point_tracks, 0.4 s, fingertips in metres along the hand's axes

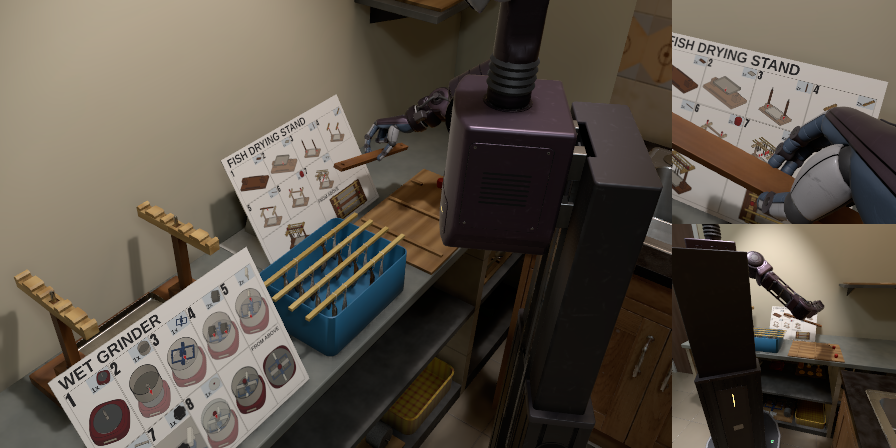R 92 -172 1677, -45 87 22, -76 -50 41, 20, tips 13 21 105, 20 53 105, 5 53 105, -8 36 47, -18 35 43. Base. Camera 1079, 1 -80 -60
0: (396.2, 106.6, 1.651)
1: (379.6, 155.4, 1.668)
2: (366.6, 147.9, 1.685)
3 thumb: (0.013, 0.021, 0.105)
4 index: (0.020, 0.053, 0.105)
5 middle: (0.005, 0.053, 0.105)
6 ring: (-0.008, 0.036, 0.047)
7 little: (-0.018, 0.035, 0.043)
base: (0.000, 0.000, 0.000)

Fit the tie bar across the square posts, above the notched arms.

0: (380.6, 116.7, 1.603)
1: (353.7, 161.6, 1.608)
2: (346.1, 156.1, 1.618)
3 thumb: (0.014, 0.035, 0.102)
4 index: (0.019, 0.045, 0.103)
5 middle: (0.005, 0.048, 0.103)
7 little: (-0.018, 0.034, 0.043)
